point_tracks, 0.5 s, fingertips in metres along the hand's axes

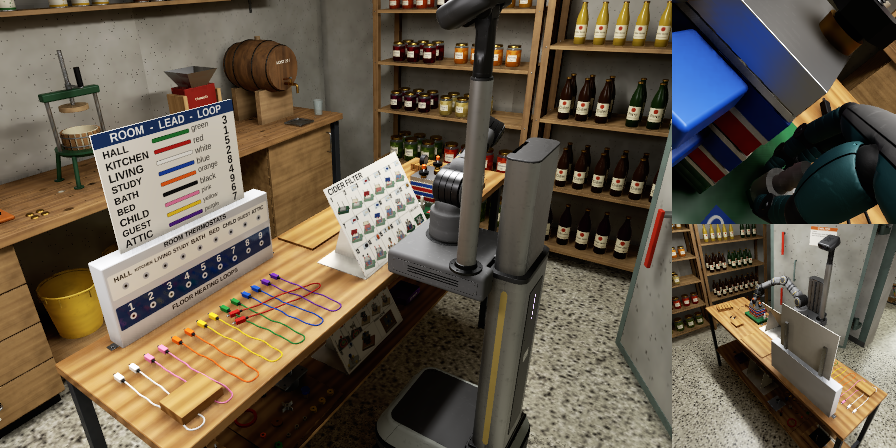R 446 -152 2031, -2 92 38, -85 -21 48, 15, tips 12 26 104, 19 53 105, 5 54 105. Base. Camera 823, -4 -90 -44
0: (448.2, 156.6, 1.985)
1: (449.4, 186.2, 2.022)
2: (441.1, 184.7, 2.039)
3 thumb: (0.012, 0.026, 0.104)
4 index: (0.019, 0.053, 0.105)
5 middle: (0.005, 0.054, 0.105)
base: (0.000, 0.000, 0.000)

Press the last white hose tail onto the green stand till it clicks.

0: (448.1, 156.4, 1.984)
1: (447.6, 185.7, 2.025)
2: (442.7, 184.8, 2.035)
3 thumb: (0.014, 0.040, 0.100)
4 index: (0.018, 0.046, 0.103)
5 middle: (0.005, 0.047, 0.102)
